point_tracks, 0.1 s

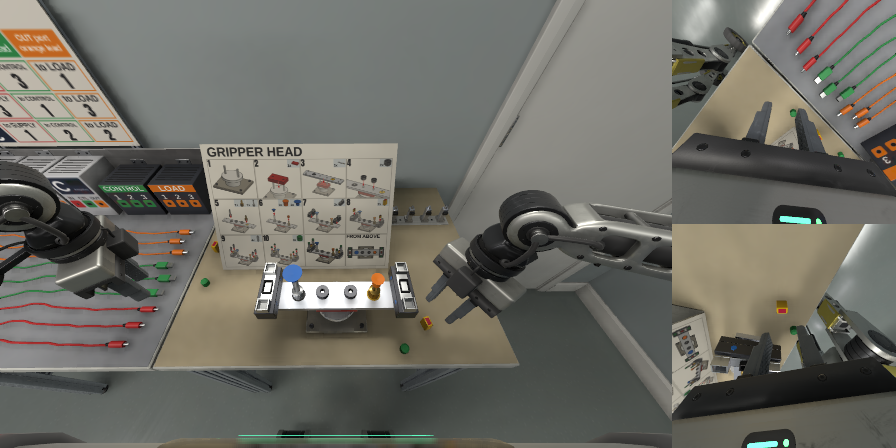R 195 150 410, -23 74 63, 52 64 -57, 36. L -350 107 399, 0 66 76, -54 -63 55, 34. Base. Head 0 49. Camera 1360, 0 -66 -75
0: (484.3, 263.8, 0.334)
1: (430.2, 292.4, 0.425)
2: (454.2, 318.2, 0.394)
10: (80.0, 243.5, 0.308)
11: (137.3, 271.6, 0.414)
12: (139.1, 295.3, 0.384)
base: (0.000, 0.000, 0.000)
head: (0.000, 0.851)

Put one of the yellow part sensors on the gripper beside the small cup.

0: (482.0, 273.2, 0.350)
1: (428.1, 295.8, 0.444)
2: (446.7, 323.2, 0.410)
10: (80.1, 243.6, 0.308)
11: (137.4, 271.6, 0.414)
12: (139.1, 295.4, 0.384)
head: (0.000, 0.850)
